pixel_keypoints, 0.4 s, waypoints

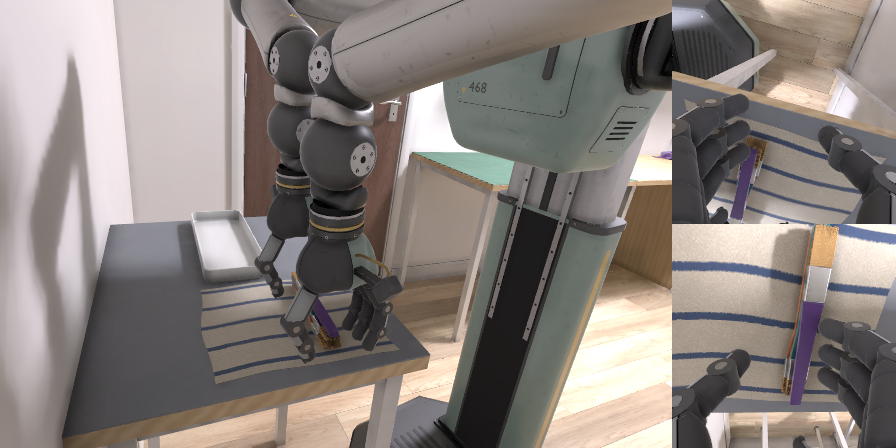R -56 87 628, -2 91 40, 84 -20 50, 55, tips 0 -37 145, 23 36 147, 0 36 147, -23 36 147. L -2 141 504, -2 91 40, -84 20 -50, 56, tips 0 38 145, 23 -36 147, 0 -36 147, -23 -36 147. Base. Camera 380, 9 -93 -36

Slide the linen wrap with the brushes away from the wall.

R461474499439593498485573501t500500500i500501500m500500500r500500500 L499541499469687497523654501t500500500i500500500m500500500r500500500 B497500497
